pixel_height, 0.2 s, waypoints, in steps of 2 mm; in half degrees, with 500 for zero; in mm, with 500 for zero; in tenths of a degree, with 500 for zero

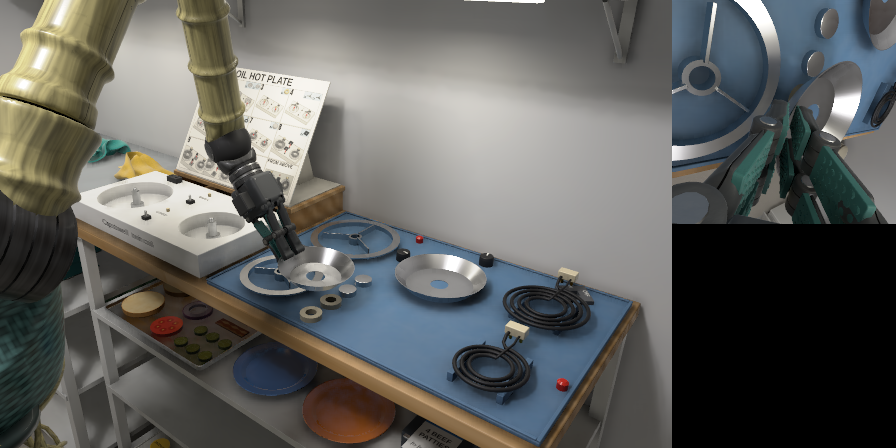R -89 490 978, 50 77 -40, 59 -64 -49, 6. Base. Camera 1444, 0 41 91, 100 0 0

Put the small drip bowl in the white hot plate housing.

R269236481502500502494 B500500500
